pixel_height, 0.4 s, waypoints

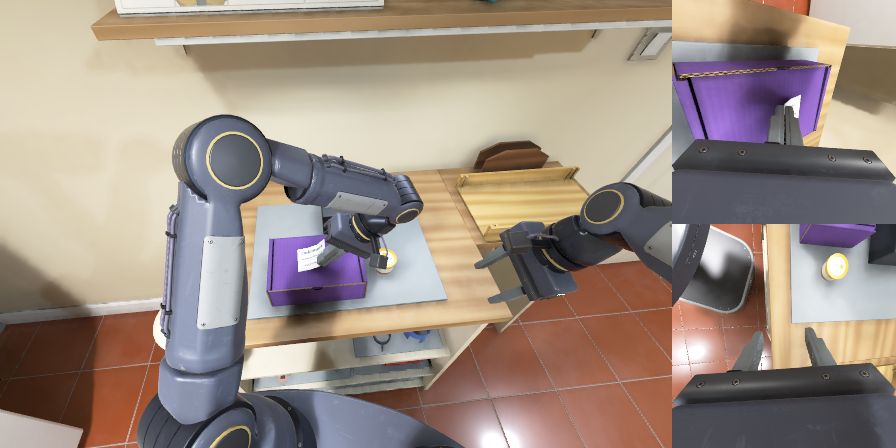R 273 470 277, -31 93 17, -16 -23 96, 53. L -27 551 379, -63 78 -5, -77 -63 -6, 0. Base. Camera 662, 0 75 66, 100 0 0

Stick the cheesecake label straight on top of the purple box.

R489280192 L324260103501500492515 B500500500
